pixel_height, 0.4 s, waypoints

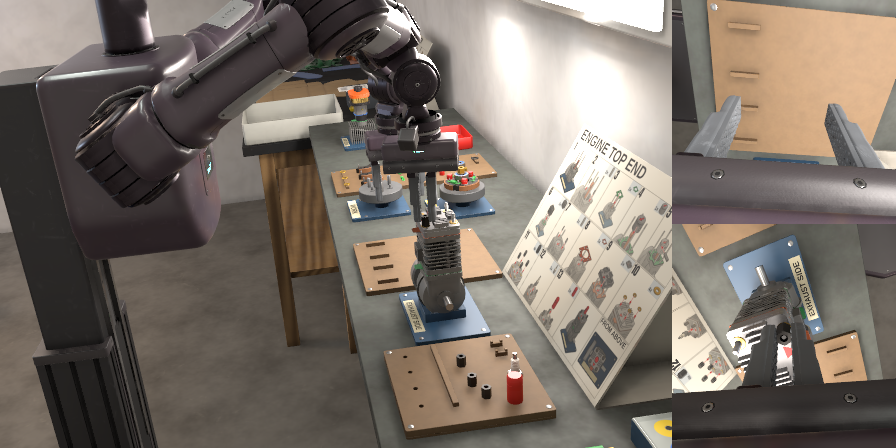R 92 441 1098, 1 100 0, -98 1 18, 11. L 70 502 1372, 0 100 0, 100 0 9, 69. Base. Camera 630, -4 38 93, 99 11 0

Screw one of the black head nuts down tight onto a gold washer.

R424211190500595500489 L399190129500500500500 B500500500
